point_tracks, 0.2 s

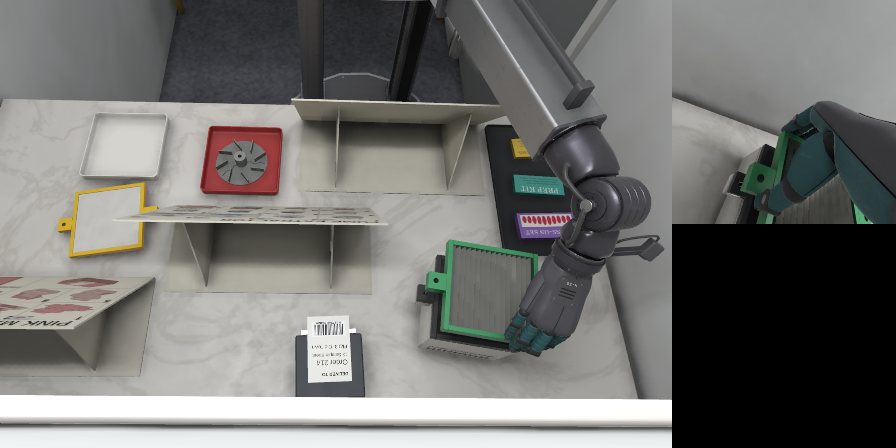R 316 150 711, -2 37 93, -33 88 -35, 84, tips 15 -6 123, 22 92 122, 4 95 123, -12 98 120, -28 89 104. Base. Camera 902, 3 -40 -92
0: (575.6, 303.5, 0.599)
1: (541.9, 287.9, 0.729)
2: (530.6, 351.3, 0.693)
3: (0.015, -0.006, 0.123)
4: (0.022, 0.092, 0.122)
5: (0.004, 0.095, 0.123)
6: (-0.012, 0.098, 0.120)
7: (-0.028, 0.089, 0.104)
base: (0.000, 0.000, 0.000)

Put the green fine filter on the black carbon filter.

0: (572.5, 303.1, 0.601)
1: (540.6, 292.4, 0.728)
2: (531.0, 346.7, 0.696)
3: (0.017, 0.061, 0.107)
4: (0.021, 0.055, 0.120)
5: (0.004, 0.071, 0.121)
6: (-0.011, 0.088, 0.121)
7: (-0.027, 0.089, 0.105)
